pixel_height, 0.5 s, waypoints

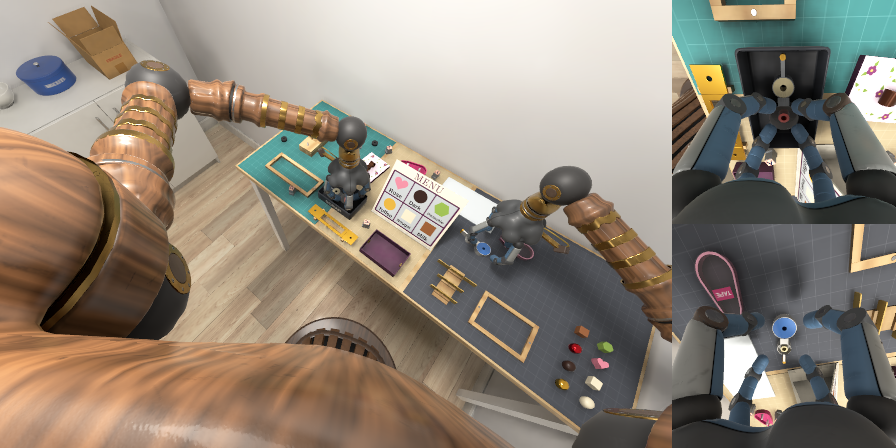R 474 722 323, 0 100 0, -99 0 12, 81, tips 0 -50 179, 50 0 179, 0 50 179, -50 0 179. L 36 751 508, 0 100 0, -7 0 100, 40, tips 0 29 179, 29 0 179, 0 -30 179, -30 0 179. Camera 790, 0 88 47, 100 0 0

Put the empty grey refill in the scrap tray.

R491241069500500500484t500510500i489500500m500489500r511500500 L346197034500500500499t500501500i499500500m500501500r501500500
